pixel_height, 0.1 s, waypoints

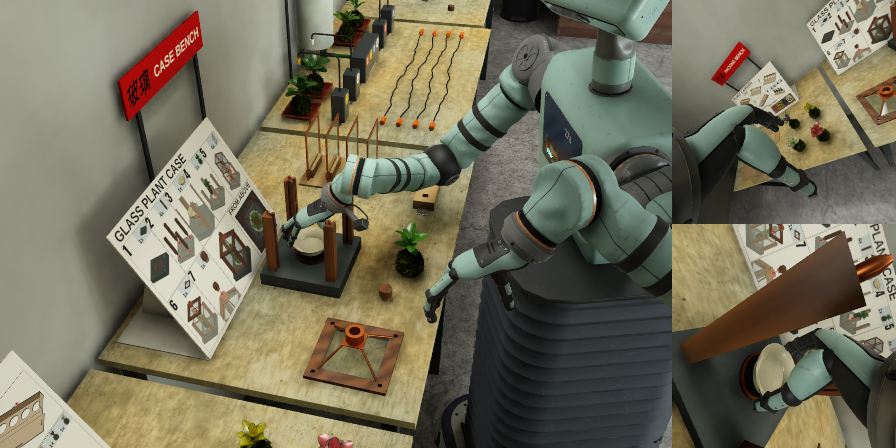R -73 936 1165, -1 97 25, -100 0 -5, 76, tips 14 -3 104, 18 85 106, 3 86 106. L 154 638 654, 0 100 0, 100 0 8, 81, tips 13 10 103, 18 -89 104, 3 -89 105. Base. Camera 1007, -1 61 79, 100 2 0

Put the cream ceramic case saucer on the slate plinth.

R310240068500500500485t499512501i500493502m500495500 L470306370500500500500 B500500500
